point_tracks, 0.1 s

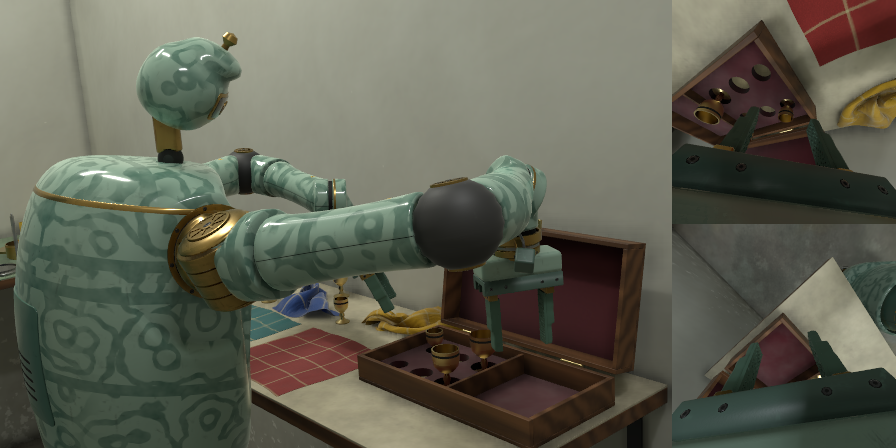R 256 157 1136, 11 97 20, -98 13 -13, 60. L 94 136 1494, 50 85 14, 11 -22 97, 62. Base. Camera 586, -8 -97 -21
0: (515.2, 252.5, 1.111)
1: (548.0, 332.1, 1.141)
2: (492.8, 340.9, 1.130)
10: (353.7, 241.6, 1.478)
11: (387.8, 291.0, 1.534)
12: (385.4, 305.0, 1.454)
base: (0.000, 0.000, 0.000)

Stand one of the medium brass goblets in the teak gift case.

0: (515.0, 252.4, 1.112)
1: (547.9, 332.0, 1.141)
2: (492.6, 340.8, 1.130)
10: (345.9, 237.9, 1.504)
11: (378.1, 286.0, 1.564)
12: (378.3, 299.5, 1.484)
